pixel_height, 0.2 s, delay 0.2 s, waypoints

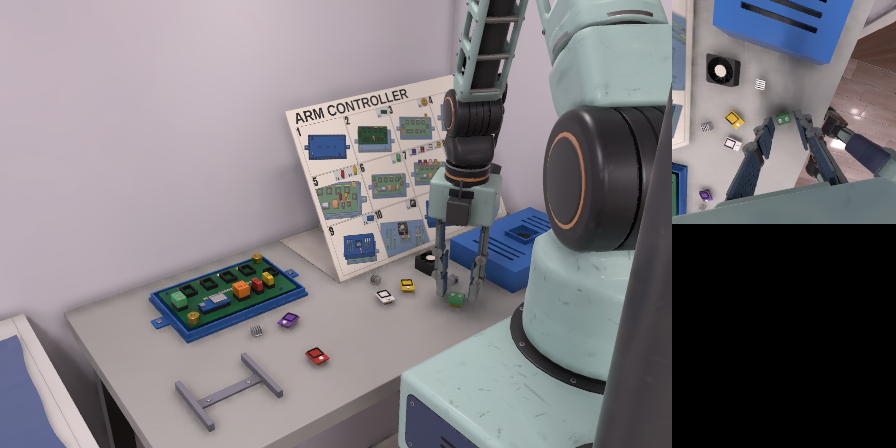R 185 557 892, 0 100 1, 93 0 -38, 37. Base. Camera 598, -1 45 89, 100 1 0

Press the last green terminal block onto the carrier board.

R456288032500500500500 B500500500
